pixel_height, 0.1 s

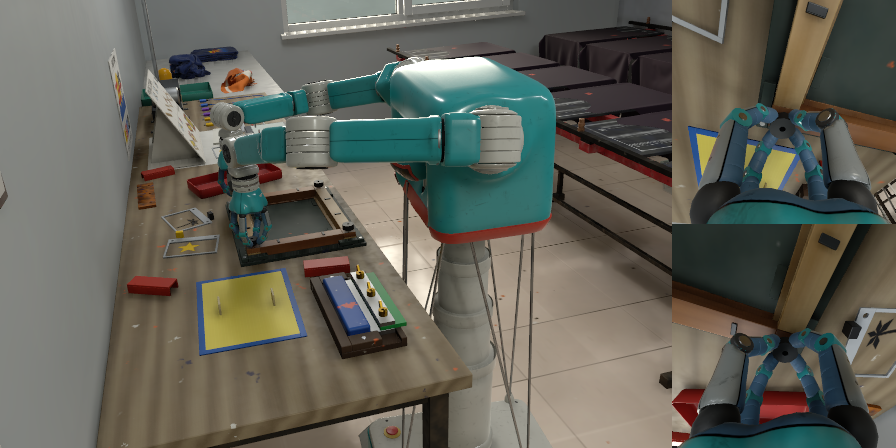R -309 621 1618, 0 100 1, -98 0 20, 20, tips 0 -15 122, 17 0 122, 0 19 122, -17 0 123. L -233 623 1318, 0 100 -1, 27 1 96, 20, tips 0 16 122, 18 0 122, 0 -17 122, -15 0 122. Base. Camera 672, -3 41 91, 100 6 0

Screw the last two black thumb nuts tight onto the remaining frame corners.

R237193046500562500485t501515492i480500489m504477487r521500489 L252240045500562499485t500486492i479502488m500520490r521502488 B500500500
